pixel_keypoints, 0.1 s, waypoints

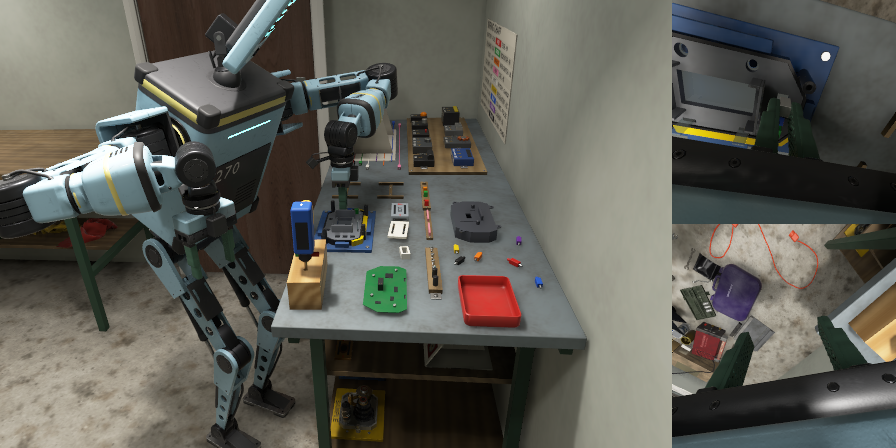R -243 78 1003, 5 89 44, 64 -37 67, 70. L 21 -58 1459, 4 89 45, 12 -45 89, 11. Base. Camera 650, -4 -89 -44

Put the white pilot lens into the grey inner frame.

R368475500 L505411500507468497506471504 B499500500
